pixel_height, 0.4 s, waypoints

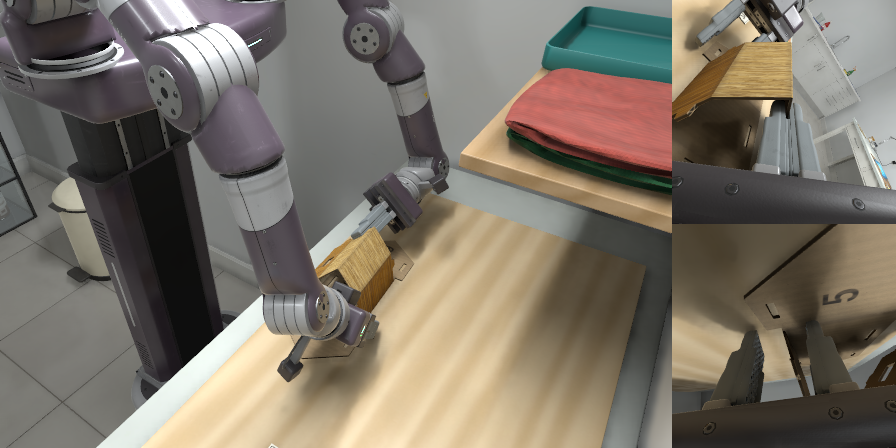R 35 616 542, 36 75 55, -84 0 54, 39. L 46 553 680, -60 12 -79, -63 -68 38, 2. Base. Camera 646, 0 61 79, 100 0 0

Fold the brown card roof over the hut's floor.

R356322025500500500501 L358235089512500519498 B500500500
